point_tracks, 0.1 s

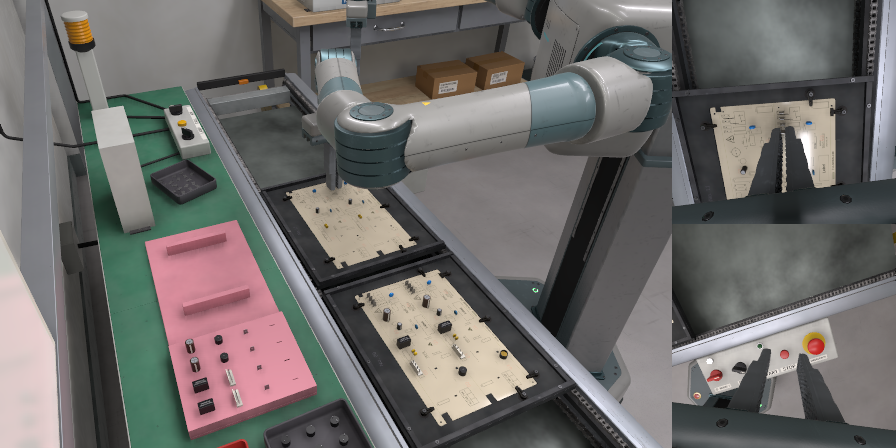R 48 -394 1332, -1 79 62, 4 -61 79, 36. L -4 -91 1165, -1 79 62, 87 -29 39, 6. Base. Camera 662, 1 -79 -62
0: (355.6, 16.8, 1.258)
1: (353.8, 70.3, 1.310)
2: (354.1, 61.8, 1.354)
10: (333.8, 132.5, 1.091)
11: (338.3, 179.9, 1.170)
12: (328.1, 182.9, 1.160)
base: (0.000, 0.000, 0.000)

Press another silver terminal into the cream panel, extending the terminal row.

10: (333.8, 135.6, 1.095)
11: (337.3, 182.9, 1.173)
12: (329.2, 185.3, 1.165)
